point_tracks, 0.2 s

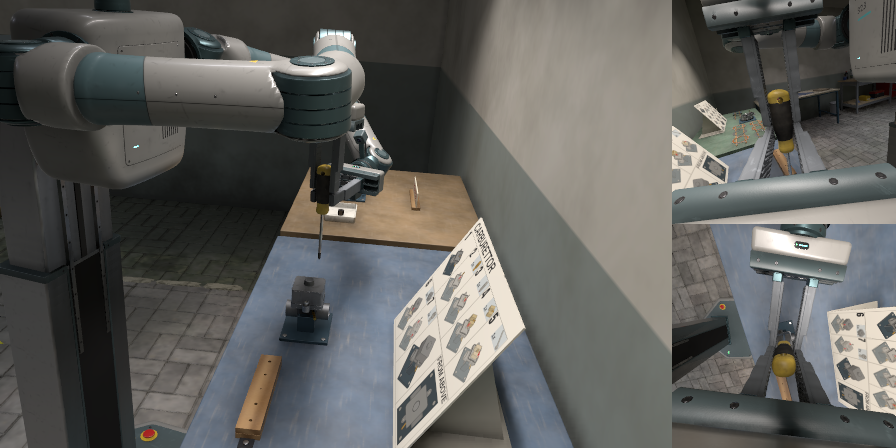R -23 -81 1139, -7 93 35, 89 22 -39, 33. L -23 -55 1153, -45 34 -83, -89 -22 39, 31. Base. Camera 660, 6 -93 -37
0: (327.7, 123.4, 1.096)
1: (312.0, 180.2, 1.149)
2: (335.3, 185.3, 1.128)
10: (348.6, 180.0, 1.252)
11: (312.5, 193.6, 1.163)
12: (334.7, 198.7, 1.143)
base: (0.000, 0.000, 0.000)

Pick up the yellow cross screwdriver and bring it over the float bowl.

0: (328.1, 123.4, 1.097)
1: (319.3, 181.7, 1.143)
2: (328.1, 183.6, 1.135)
10: (348.6, 180.0, 1.252)
11: (314.6, 194.0, 1.161)
12: (332.5, 198.1, 1.145)
